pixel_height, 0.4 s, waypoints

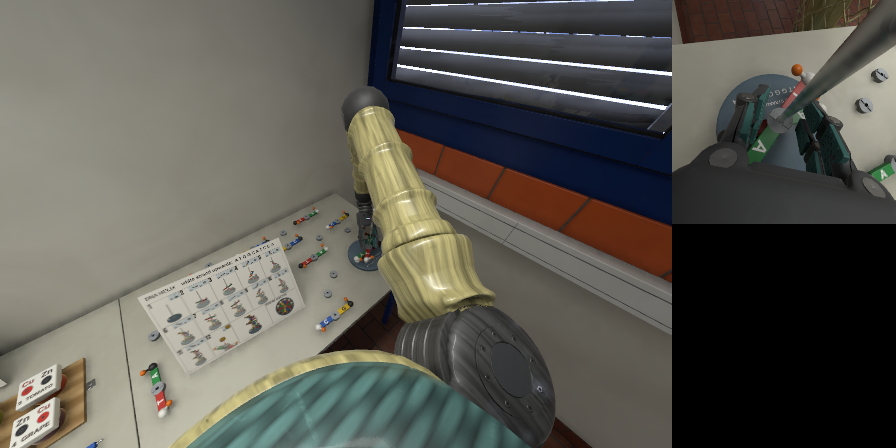R 149 760 681, 11 77 -63, -99 0 -16, 46. Base. Head -42 43. Camera 841, 0 68 73, 100 0 0

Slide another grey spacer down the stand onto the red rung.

R362225132500499500500 B500500500
